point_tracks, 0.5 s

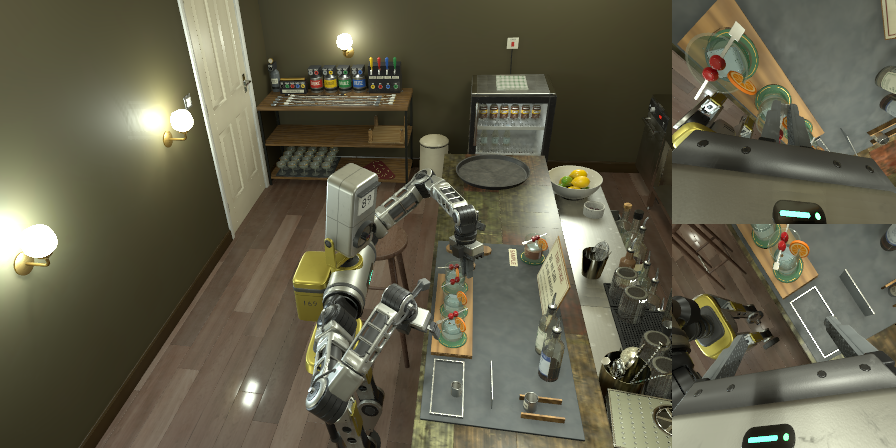R 219 282 1441, 34 48 81, 84 23 -49, 110. L 428 159 1723, 15 89 43, 48 32 -82, 11. Base. Camera 1249, -8 -84 -54
0: (405.0, 311.2, 1.344)
1: (394.0, 318.7, 1.473)
2: (437.5, 334.5, 1.409)
10: (464.9, 239.6, 1.671)
11: (469.7, 273.7, 1.710)
12: (463.3, 270.0, 1.735)
base: (0.000, 0.000, 0.000)

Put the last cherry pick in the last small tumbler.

0: (404.9, 311.1, 1.344)
1: (393.9, 318.7, 1.473)
2: (437.5, 334.5, 1.409)
10: (464.3, 243.0, 1.677)
11: (468.6, 276.9, 1.717)
12: (463.0, 273.6, 1.739)
